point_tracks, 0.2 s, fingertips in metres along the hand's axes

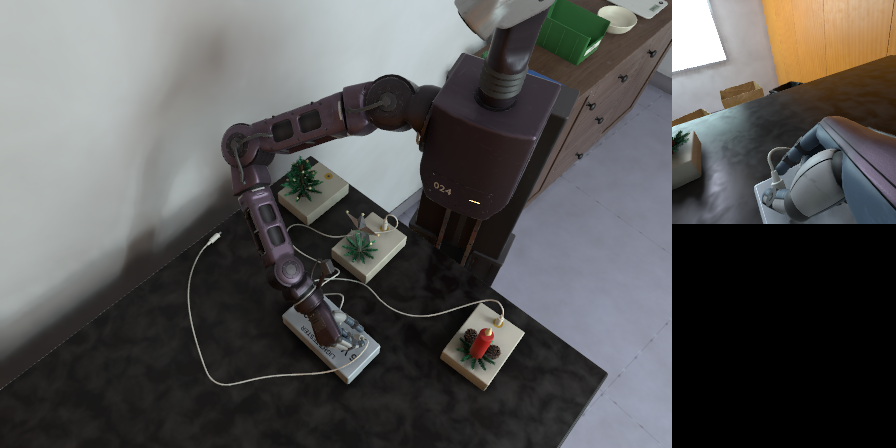R 48 229 1056, 77 34 54, 5 81 -58, 8, tips 13 24 105, 13 53 105, 5 37 60, -8 33 53, -18 33 48. Base. Camera 2071, 0 -57 -82
0: (311.4, 321.3, 0.992)
1: (357.9, 328.6, 1.064)
2: (358.9, 341.6, 1.048)
3 thumb: (0.013, 0.024, 0.105)
4 index: (0.013, 0.053, 0.105)
5 middle: (0.005, 0.037, 0.060)
6 ring: (-0.008, 0.033, 0.053)
7 little: (-0.018, 0.033, 0.048)
base: (0.000, 0.000, 0.000)

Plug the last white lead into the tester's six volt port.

0: (311.7, 321.0, 0.989)
1: (358.2, 327.3, 1.063)
2: (359.3, 342.4, 1.044)
3 thumb: (0.013, 0.023, 0.105)
4 index: (0.013, 0.057, 0.105)
5 middle: (0.005, 0.036, 0.062)
6 ring: (-0.008, 0.033, 0.055)
7 little: (-0.018, 0.033, 0.049)
